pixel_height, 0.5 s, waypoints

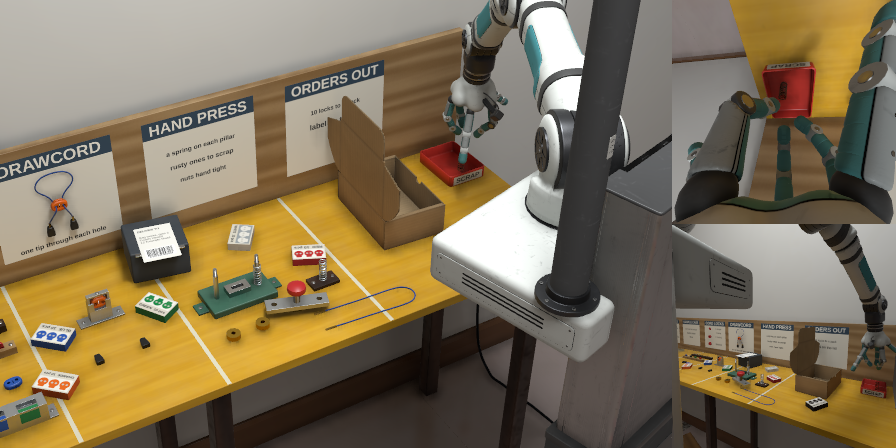R 301 1234 2058, -2 98 19, -87 -11 48, 28, tips 0 -22 147, 111 -36 131, 13 18 147, -13 18 147, -113 -37 129. Base. Camera 1370, 0 59 81, 100 0 0

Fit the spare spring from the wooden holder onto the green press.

R463127236493494499499t500500500i502499498m500500500r500500500l500500500 B500500500
